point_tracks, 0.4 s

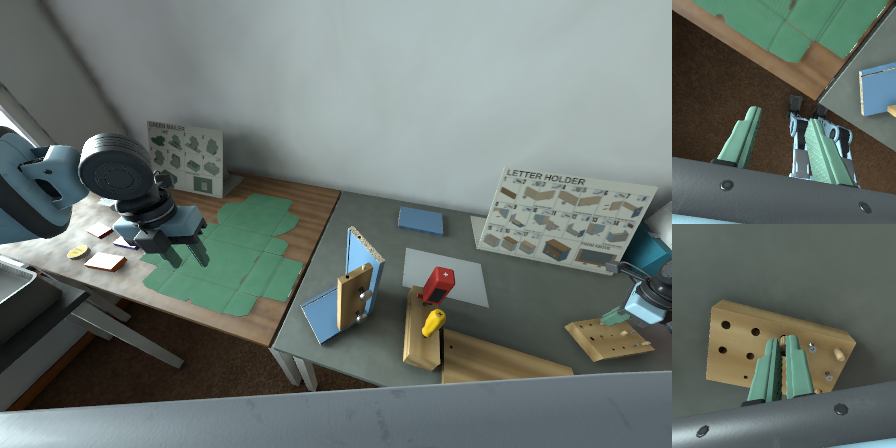R 730 254 598, 1 71 70, 81 -42 41, 6. L -290 72 445, -1 72 70, 100 -4 4, 44. Base. Head -3 45. Camera 1422, 0 -71 -70
0: (653.4, 296.8, 0.513)
1: (607.3, 321.2, 0.592)
2: (610.3, 315.4, 0.603)
10: (155.1, 214.5, 0.361)
11: (205.2, 258.7, 0.446)
12: (172.1, 260.1, 0.443)
base: (0.000, 0.000, 0.000)
head: (-0.052, 0.778)

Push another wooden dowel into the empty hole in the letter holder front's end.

0: (678.5, 272.5, 0.465)
1: (624.9, 301.9, 0.545)
2: (627.2, 297.4, 0.554)
10: (154.7, 214.7, 0.360)
11: (204.9, 258.9, 0.445)
12: (171.8, 260.2, 0.443)
